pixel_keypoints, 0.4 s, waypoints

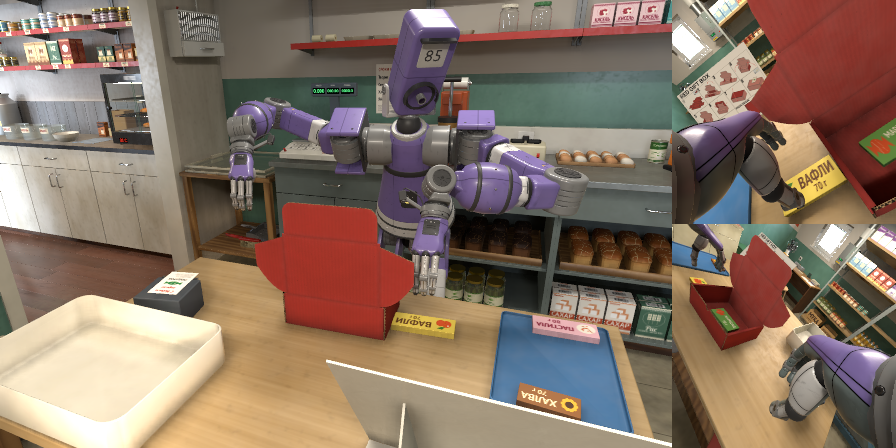R -244 -58 1219, 1 94 34, 7 33 -94, 37, tips 15 21 125, 21 73 125, 4 73 125, -13 73 121. L 191 124 972, 3 94 34, 32 -33 89, 74, tips 15 -2 125, 21 -91 126, 4 -91 126, -13 -91 122. Base. Camera 580, -3 -94 -34

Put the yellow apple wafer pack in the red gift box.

R409404500413462503411473497t500500500m500500500 L590553522591610520585642522t500500500i500500500m500500500r500500500 B500500500
